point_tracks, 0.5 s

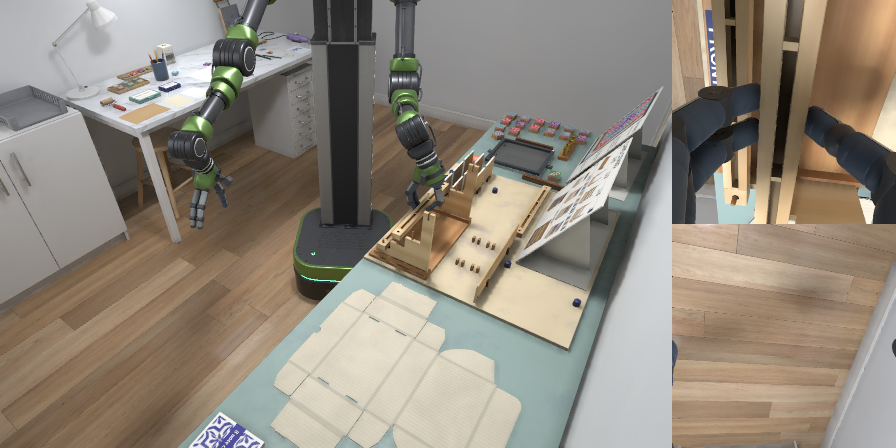R -367 -33 1323, -3 89 46, -32 43 -84, 126, tips 0 -75 146, 12 74 147, -12 74 147. L 257 -50 1331, -3 77 64, 81 39 -43, 20, tips 0 18 144, 12 -19 147, -12 -19 146. Base. Camera 914, -3 -79 -61
0: (206.0, 173.6, 1.268)
1: (223.5, 202.1, 1.385)
2: (195.8, 222.4, 1.261)
3: (0.000, -0.075, 0.146)
4: (0.012, 0.074, 0.147)
5: (-0.012, 0.074, 0.147)
10: (428.4, 172.0, 1.254)
11: (427.8, 208.6, 1.322)
12: (415.9, 203.5, 1.339)
13: (0.000, 0.018, 0.144)
14: (0.012, -0.019, 0.147)
15: (-0.012, -0.019, 0.146)
base: (0.000, 0.000, 0.000)

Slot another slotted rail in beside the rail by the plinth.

0: (206.0, 173.6, 1.268)
1: (223.4, 202.2, 1.385)
2: (195.8, 222.4, 1.261)
10: (428.2, 173.7, 1.257)
11: (425.3, 209.2, 1.329)
12: (417.8, 206.0, 1.340)
13: (0.000, -0.004, 0.133)
14: (0.012, 0.003, 0.138)
15: (-0.012, 0.003, 0.138)
